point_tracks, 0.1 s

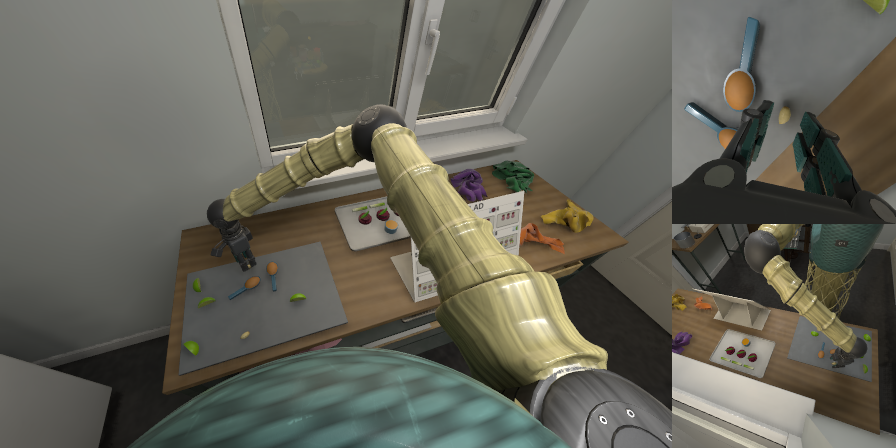R -320 127 902, 1 67 74, -64 -57 52, 38. Base. Head -15 48. Camera 820, 0 -67 -74
0: (234.1, 237.4, 0.814)
1: (248.1, 264.3, 0.887)
2: (240.6, 253.7, 0.918)
base: (0.000, 0.000, 0.000)
head: (-0.261, 0.838)

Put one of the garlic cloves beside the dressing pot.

0: (235.4, 240.5, 0.826)
1: (248.9, 266.8, 0.899)
2: (241.6, 256.2, 0.930)
